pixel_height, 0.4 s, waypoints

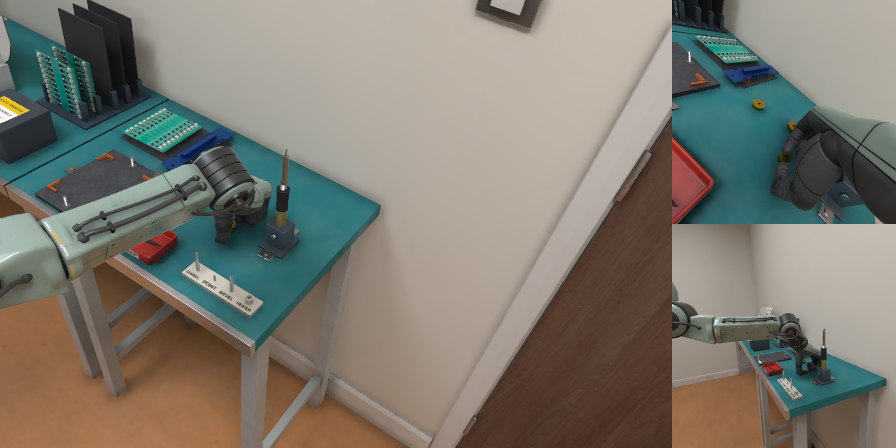R -103 704 701, -10 99 3, 29 0 96, 7, tips 22 37 129, 24 73 131, 8 52 90, -13 48 80. Camera 702, 9 69 72, 99 -13 0

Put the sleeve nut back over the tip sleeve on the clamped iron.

R231228000500500500496t501503498i501497498m500499496r500500496
